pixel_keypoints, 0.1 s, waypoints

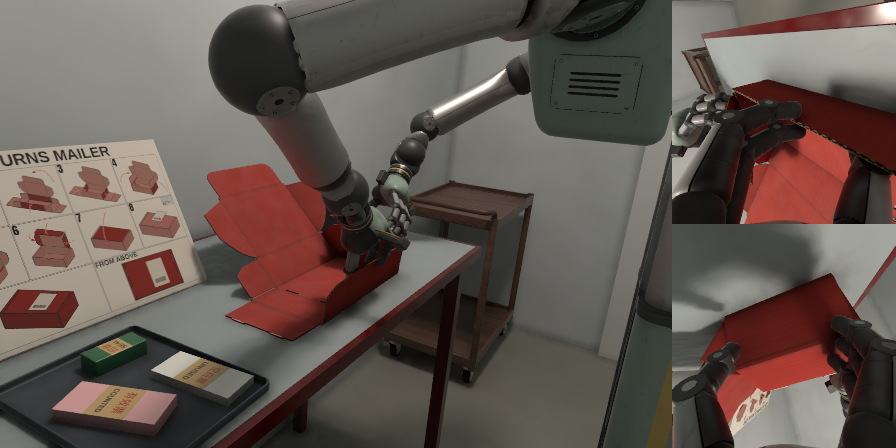R 85 14 1161, -42 80 -42, 73 2 -68, 100, tips 0 -56 145, 23 55 147, 0 62 145, -23 56 147. L 73 62 1008, 25 48 84, -56 78 -28, 48, tips 0 80 142, 23 6 133, 0 14 133, -23 -74 147. Base. Camera 407, 6 -96 -28

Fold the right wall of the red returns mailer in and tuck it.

R555448501518508499553510506t500500500i500499500m500491502r500500500 L522514502527576503547530502t500501500i500501499m500500500 B500500500
